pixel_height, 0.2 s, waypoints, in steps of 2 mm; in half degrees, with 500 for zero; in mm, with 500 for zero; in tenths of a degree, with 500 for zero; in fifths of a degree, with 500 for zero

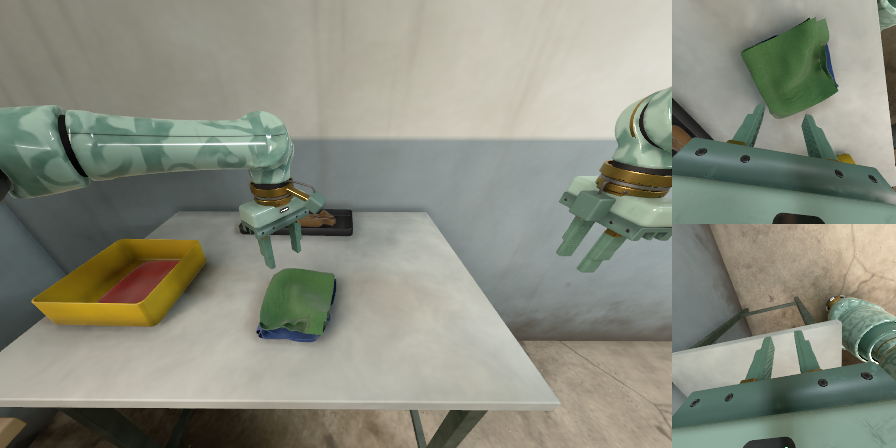R 400 241 288, 1 100 1, 0 1 -100, 29. L -104 284 349, 1 100 1, -66 1 -75, 53. Base. Head 0 32. Camera 1244, 0 52 85, 100 0 0

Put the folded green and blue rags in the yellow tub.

R576256501 L282255478500508499500 B500500500 E499500
